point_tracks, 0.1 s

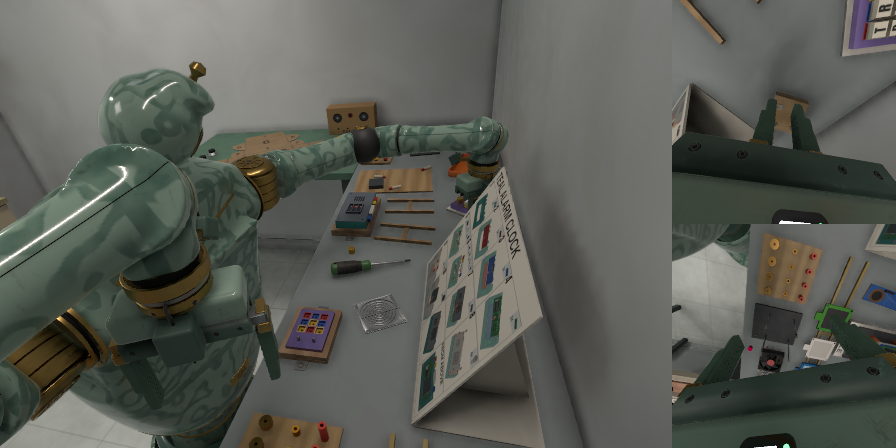R -125 160 393, 11 85 52, 97 -20 12, 110. L 357 -18 958, 11 84 53, 94 -26 21, 20. Base. Camera 1404, -12 -85 -51
0: (175.8, 290.4, 0.330)
1: (149.1, 394.2, 0.385)
2: (276.4, 362.7, 0.400)
10: (481.1, 172.2, 0.895)
11: (483.6, 213.7, 0.962)
12: (469.8, 217.7, 0.954)
base: (0.000, 0.000, 0.000)

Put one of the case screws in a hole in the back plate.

0: (175.8, 290.7, 0.330)
1: (149.1, 394.4, 0.385)
2: (276.4, 363.0, 0.400)
10: (495.8, 178.4, 0.884)
11: (497.0, 219.5, 0.954)
12: (484.1, 224.2, 0.943)
